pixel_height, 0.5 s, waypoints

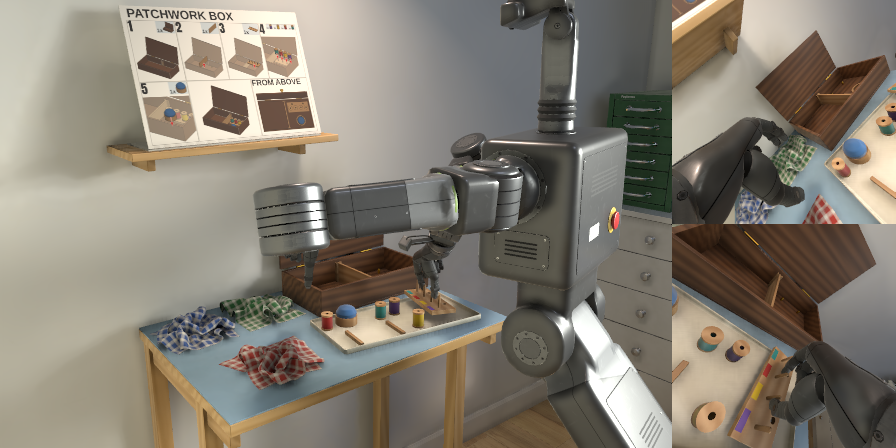R 220 540 1385, 13 99 5, -34 0 94, 25, tips 15 20 124, 15 73 125, 6 45 63, -10 43 56, -22 41 51. L -75 432 1242, -6 94 33, 18 34 -92, 73, tips 15 -2 125, 24 -90 126, 6 -91 125, -10 -40 66, -21 -39 60. Base. Camera 604, 0 26 97, 100 2 0

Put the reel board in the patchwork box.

R425267117500481500484t500509499i501491499m500500501r500500500l500500500 L304268171500500500501t500500500i500500500m500500500r500500500l500500500
